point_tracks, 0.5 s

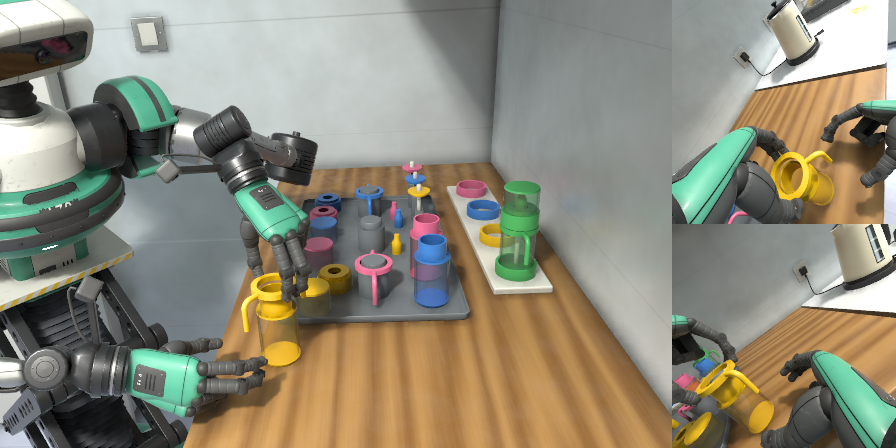R -136 178 759, 63 -1 77, 75 23 -62, 74, tips 15 2 124, 24 91 125, 6 91 125, -10 40 66, -21 39 60. L -86 81 788, 5 91 40, -70 -25 67, 56, tips 15 -11 124, 24 -83 125, 6 -82 125, -10 -43 56, -22 -41 51. Base. Camera 516, -5 -91 -41
0: (155.6, 374.7, 0.666)
1: (212.3, 342.6, 0.788)
2: (257.3, 368.6, 0.730)
3: (0.015, 0.002, 0.124)
4: (0.024, 0.091, 0.125)
5: (0.006, 0.091, 0.125)
6: (-0.010, 0.040, 0.066)
7: (-0.021, 0.039, 0.060)
10: (264.6, 200.9, 0.739)
11: (257.1, 272.2, 0.813)
12: (291.1, 289.6, 0.762)
13: (0.015, -0.011, 0.124)
14: (0.024, -0.083, 0.125)
15: (0.006, -0.082, 0.125)
16: (-0.010, -0.043, 0.056)
17: (-0.022, -0.041, 0.051)
base: (0.000, 0.000, 0.000)

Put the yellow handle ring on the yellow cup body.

0: (155.6, 374.6, 0.666)
1: (212.4, 342.6, 0.788)
2: (257.3, 368.5, 0.730)
6: (-0.010, 0.040, 0.065)
10: (265.5, 206.6, 0.742)
11: (261.0, 278.7, 0.811)
12: (288.4, 293.0, 0.770)
13: (0.016, -0.030, 0.121)
14: (0.023, -0.072, 0.125)
15: (0.006, -0.072, 0.123)
17: (-0.021, -0.041, 0.052)
